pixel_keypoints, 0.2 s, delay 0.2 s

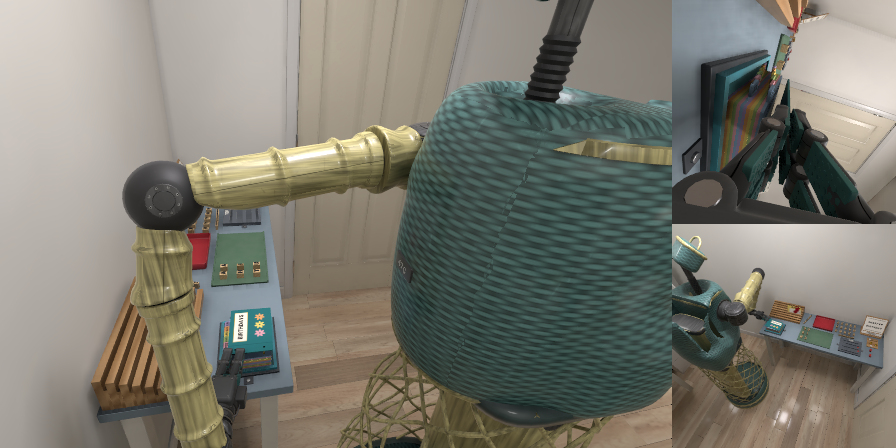R -251 325 849, -6 -45 89, 7 -89 -45, 3. Base. Camera 1596, 8 -86 -50

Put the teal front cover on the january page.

R387766502398702499397696503 B500500500
